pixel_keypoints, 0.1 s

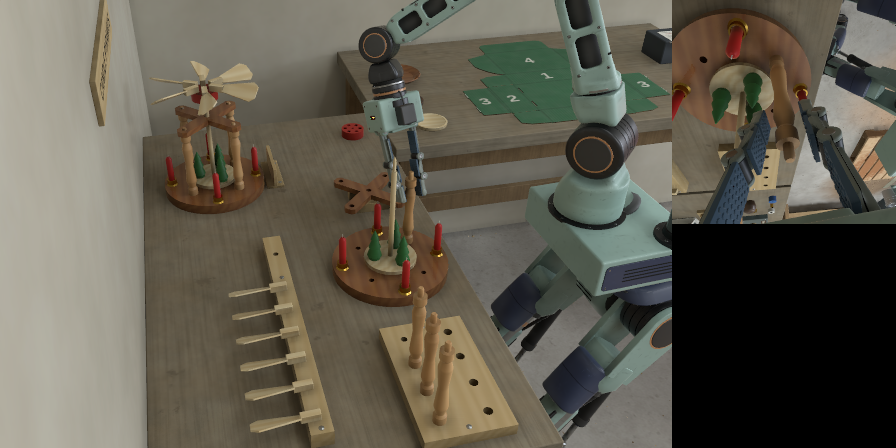R 143 -70 1401, 22 95 24, 85 -31 43, 36. Base. Camera 900, -1 -82 -58

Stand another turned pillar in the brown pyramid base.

R559356500560451500583439500 B500500500
